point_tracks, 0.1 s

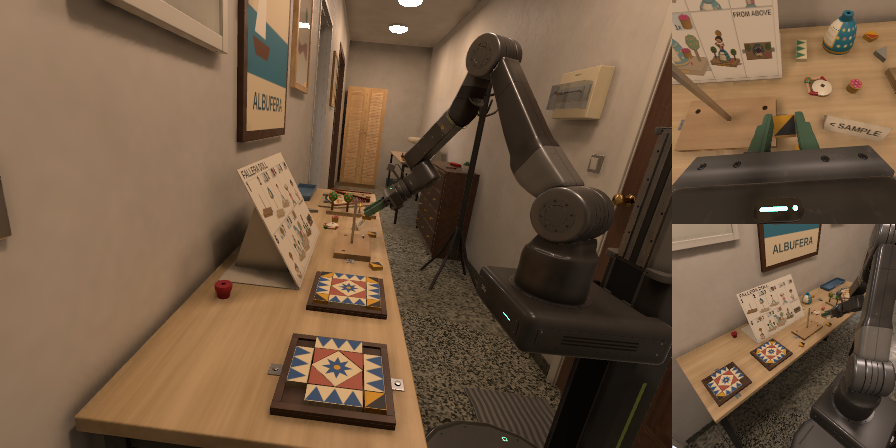R 108 -41 1170, -83 52 21, 5 -31 95, 29. Camera 389, 9 -95 -29
0: (397.6, 191.9, 1.144)
1: (367.2, 212.9, 1.146)
2: (366.6, 208.9, 1.193)

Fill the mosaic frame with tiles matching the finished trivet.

0: (406.4, 189.9, 1.098)
1: (375.0, 211.4, 1.108)
2: (374.3, 209.9, 1.128)
